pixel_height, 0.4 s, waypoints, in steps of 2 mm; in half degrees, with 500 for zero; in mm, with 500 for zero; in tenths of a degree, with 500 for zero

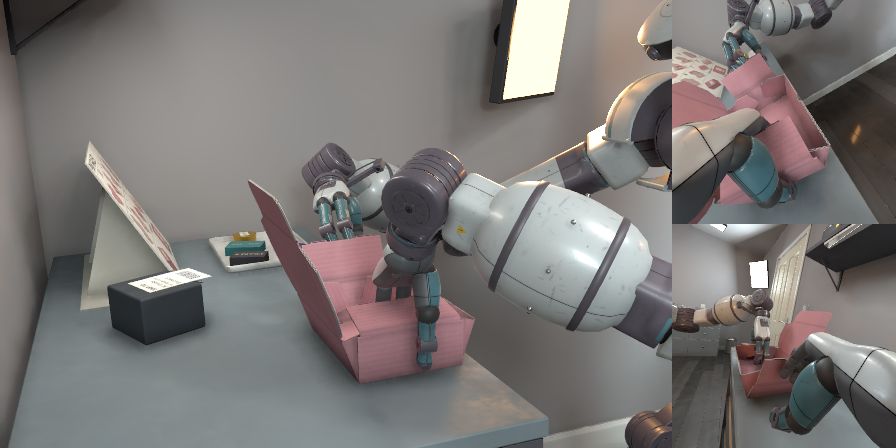R 15 340 1238, 26 80 -53, -31 -45 -84, 52, tips 21 22 153, 30 93 155, 5 95 155. L 83 397 944, 5 99 -12, 37 -13 -92, 44, tips 21 -26 153, 29 -91 153, 6 -91 154. Base. Camera 1283, -1 22 97, 100 5 0

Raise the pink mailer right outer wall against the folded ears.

R349252478498474521501t500500500i500501500m500501500 L412357437498501499502t500499500i501497501m500498500 B500500500
